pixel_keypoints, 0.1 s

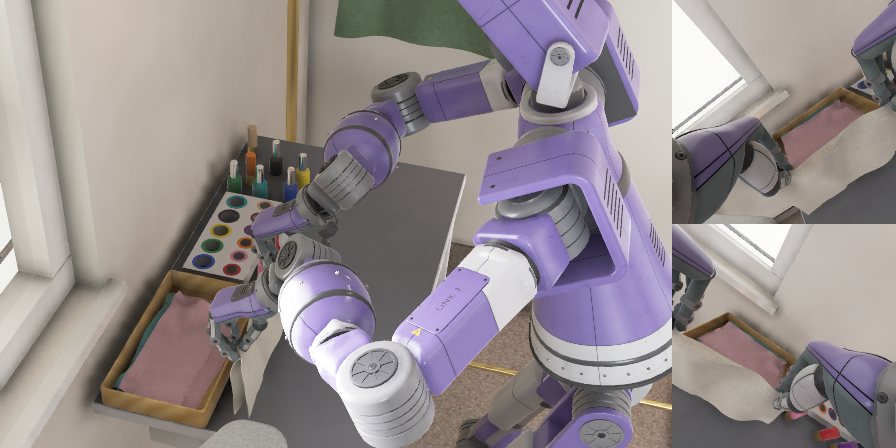R -101 73 1699, -5 78 63, -96 -20 17, 0, tips 15 38 126, 20 51 126, 4 52 127, -13 47 122. L -144 178 1564, -4 78 63, 97 19 -17, 0, tips 12 -41 122, 19 -52 126, 4 -55 124, -13 -47 122. Base. Camera 1281, 4 -78 -63

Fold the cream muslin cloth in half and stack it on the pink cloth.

R437486505t503523491i500487494m501492495r500500500 L400595505t504489496i501516494m500501499r500500500 B500500500
